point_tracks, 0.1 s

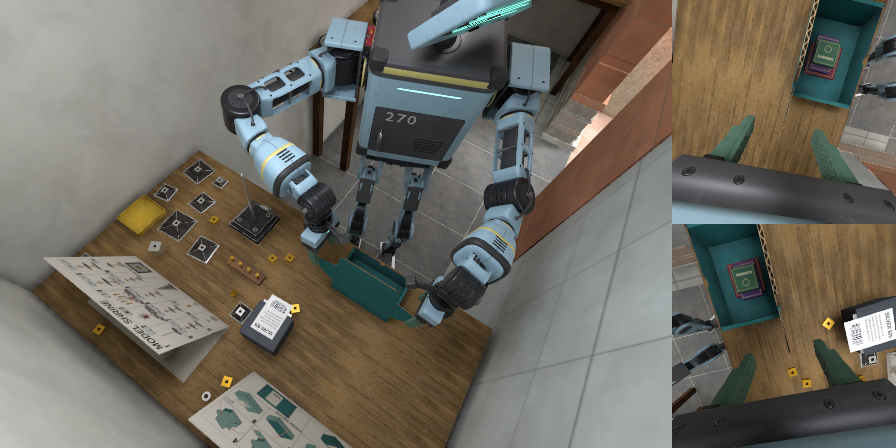R -36 75 984, 5 62 78, -55 67 -50, 73. L 214 229 911, -26 45 85, 53 -67 52, 72. Base. Camera 1116, 6 -50 -86
0: (319.0, 223.2, 0.890)
1: (331.5, 238.0, 1.007)
2: (313.0, 261.1, 0.961)
10: (439.7, 297.6, 0.809)
11: (422.9, 296.2, 0.935)
12: (408.8, 324.1, 0.887)
base: (0.000, 0.000, 0.000)

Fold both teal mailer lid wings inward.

0: (319.3, 224.8, 0.895)
1: (331.7, 239.4, 1.012)
2: (313.3, 262.4, 0.965)
10: (438.6, 298.1, 0.814)
11: (422.0, 296.7, 0.940)
12: (407.9, 324.4, 0.893)
